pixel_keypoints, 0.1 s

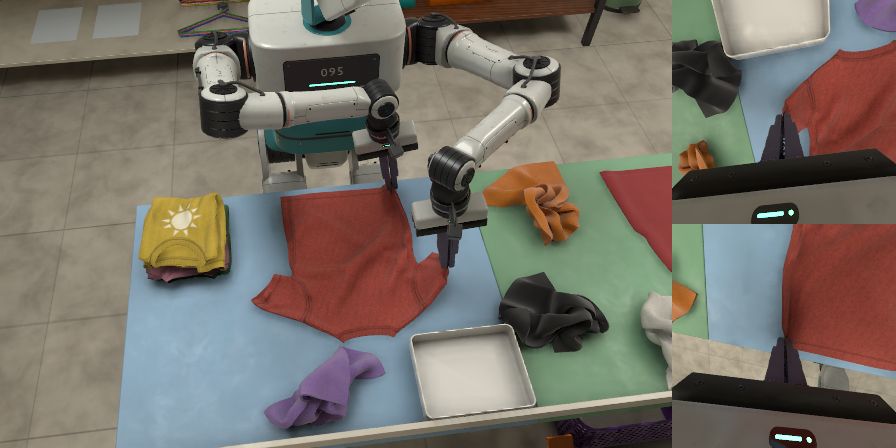R 125 -93 1419, 16 57 80, -98 20 5, 3. L 220 71 1238, 11 63 77, -99 16 1, 3. Base. Camera 1115, -1 -60 -80

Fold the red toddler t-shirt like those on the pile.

R544383498555435497548437497 L601487489594548489609545488 B500500500
